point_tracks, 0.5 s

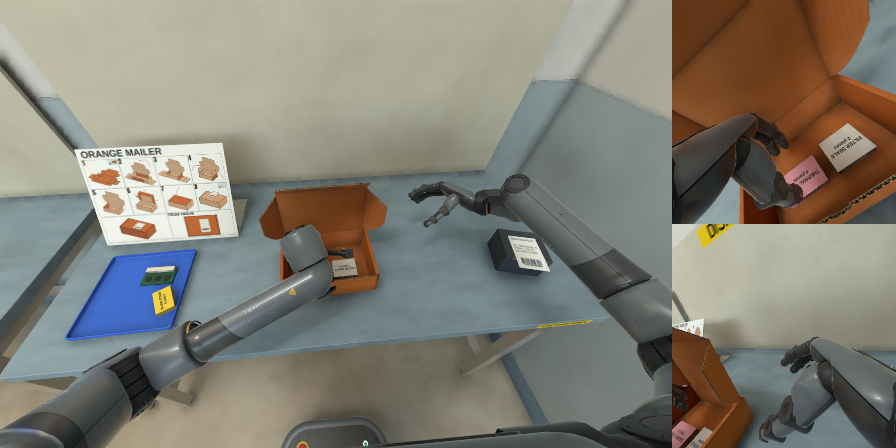R 240 -44 692, -79 47 39, -19 -80 57, 83, tips 17 -3 124, 28 96 125, 6 97 125, -17 96 121. L -60 97 677, -1 68 73, 13 73 -67, 54, tips 17 -11 124, 27 -82 125, 6 -82 124, -16 -82 121. Base. Camera 1495, 0 -68 -73
0: (462.9, 184.4, 0.645)
1: (428.0, 221.9, 0.662)
2: (413.6, 193.9, 0.721)
3: (0.017, -0.003, 0.124)
4: (0.028, 0.096, 0.125)
5: (0.006, 0.097, 0.125)
6: (-0.017, 0.096, 0.121)
10: (310.1, 229.3, 0.589)
11: (313.9, 269.7, 0.652)
12: (312.1, 247.6, 0.701)
13: (0.017, -0.011, 0.124)
14: (0.027, -0.082, 0.125)
15: (0.006, -0.082, 0.124)
16: (-0.016, -0.082, 0.121)
base: (0.000, 0.000, 0.000)

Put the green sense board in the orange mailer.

0: (462.9, 184.3, 0.644)
1: (428.1, 221.8, 0.662)
2: (413.6, 193.9, 0.721)
6: (-0.017, 0.097, 0.121)
10: (275.6, 226.6, 0.527)
11: (283.6, 266.8, 0.599)
12: (284.0, 251.6, 0.630)
13: (0.017, -0.025, 0.124)
14: (0.025, -0.067, 0.125)
15: (0.006, -0.067, 0.124)
16: (-0.015, -0.067, 0.121)
